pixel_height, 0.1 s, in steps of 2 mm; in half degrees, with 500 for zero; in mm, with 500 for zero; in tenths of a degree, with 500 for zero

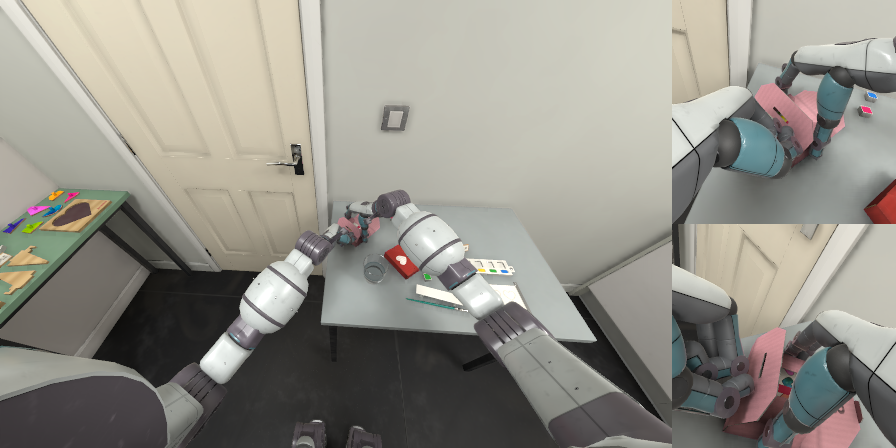R 82 717 612, -11 99 -3, -54 -3 84, 112, tips 21 -9 153, 30 122 156, 5 126 154. L 62 713 524, 67 74 8, 28 -15 -95, 0, tips 46 -80 126, 29 -55 79, 8 -50 80. Base. Camera 1539, 0 75 66, 100 0 0

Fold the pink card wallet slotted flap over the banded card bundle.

R354227411500500500482t500507502i500494500m501494501 L352243413500497500500t499496498i500501501m500500500
